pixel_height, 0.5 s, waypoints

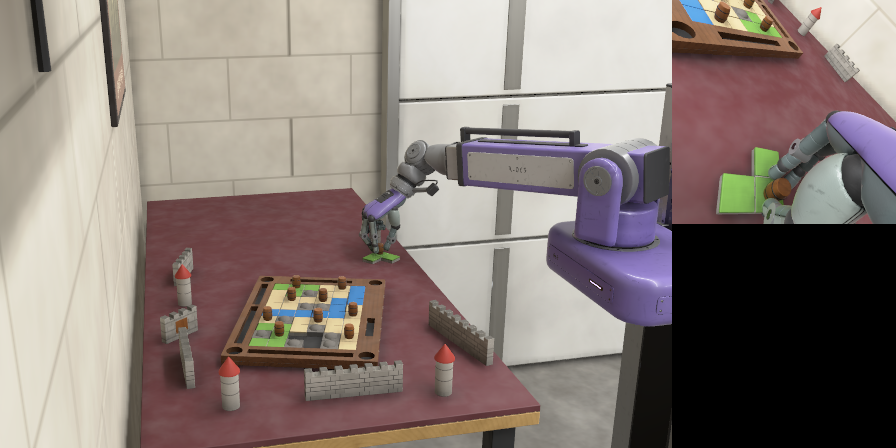R 101 643 1771, 0 100 0, -93 0 -36, 17, tips 15 32 122, 24 63 123, 7 63 123, -8 31 78, -18 32 70. Base. Camera 672, 0 32 95, 100 1 0

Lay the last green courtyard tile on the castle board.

R379245029500500500483t501510497i499497499m500494498r500499497l501500499 B500500500
